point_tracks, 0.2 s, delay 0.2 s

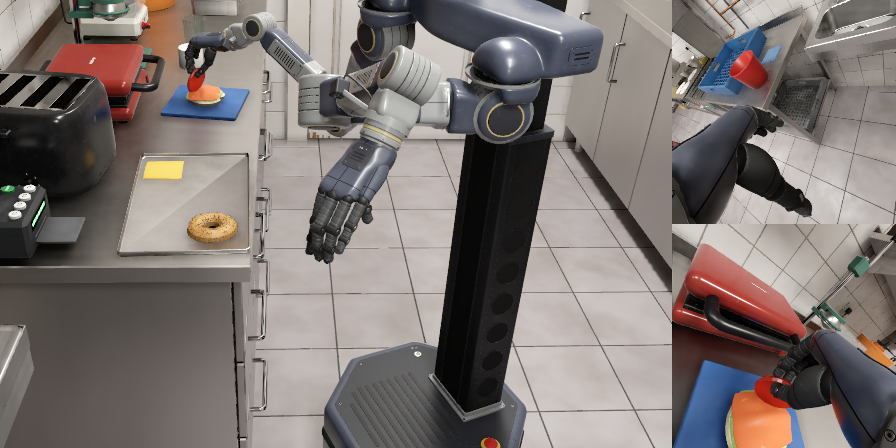R -372 -406 2077, -40 68 61, -82 -56 8, 6, tips 16 36 125, 21 57 126, 4 58 126, -13 74 122, -28 75 109. L 8 11 1120, -4 85 53, 65 -38 66, 96, tips 15 12 123, 21 -106 124, 4 -106 125, -13 -107 122, -28 -104 102. Base. Camera 861, 4 -85 -53
0: (208.0, 31.7, 2.004)
1: (198.1, 72.0, 2.076)
2: (190.3, 66.8, 2.078)
3: (0.016, 0.036, 0.125)
4: (0.021, 0.057, 0.126)
5: (0.004, 0.058, 0.126)
6: (-0.013, 0.074, 0.122)
7: (-0.028, 0.075, 0.109)
10: (344.1, 155.7, 1.056)
11: (365.8, 215.7, 1.158)
12: (313.5, 247.3, 1.081)
13: (0.015, 0.012, 0.123)
14: (0.021, -0.106, 0.124)
15: (0.004, -0.106, 0.125)
16: (-0.013, -0.107, 0.122)
17: (-0.028, -0.104, 0.102)
base: (0.000, 0.000, 0.000)

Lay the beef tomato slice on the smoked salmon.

0: (211.3, 34.4, 2.007)
1: (200.4, 74.0, 2.079)
2: (194.3, 69.9, 2.081)
3: (0.017, 0.039, 0.125)
4: (0.021, 0.055, 0.126)
5: (0.004, 0.057, 0.126)
6: (-0.013, 0.073, 0.122)
7: (-0.027, 0.075, 0.109)
10: (344.1, 155.8, 1.056)
11: (365.9, 215.7, 1.158)
12: (313.5, 247.4, 1.081)
